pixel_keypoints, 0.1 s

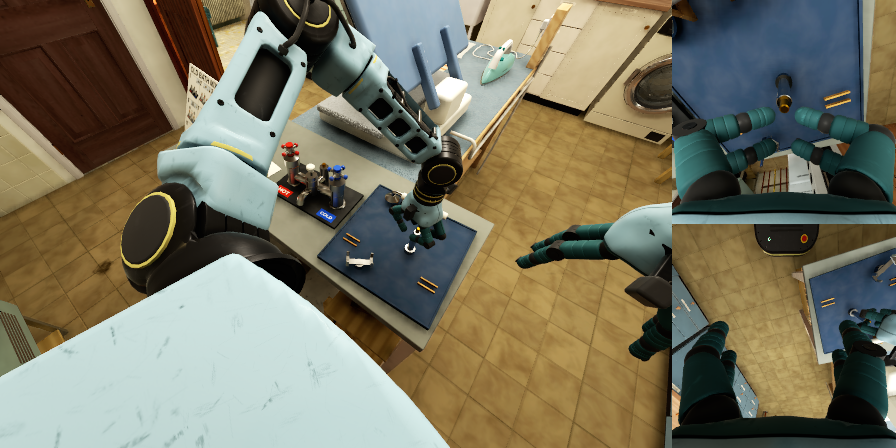R 301 81 313, 0 60 80, -59 -65 48, 112, tips 19 -66 131, 19 66 131, -19 66 131, -19 -66 131. L 185 23 633, 1 60 80, 55 67 -50, 16, tips 19 17 108, 19 -15 107, -19 -15 107, -19 15 107. Base. Head 54 53. Camera 632, 0 -59 -80

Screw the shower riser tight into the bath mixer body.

R855516500 L585472526579528520567510525t500501502i500498502m500498502r500502502 B500500500
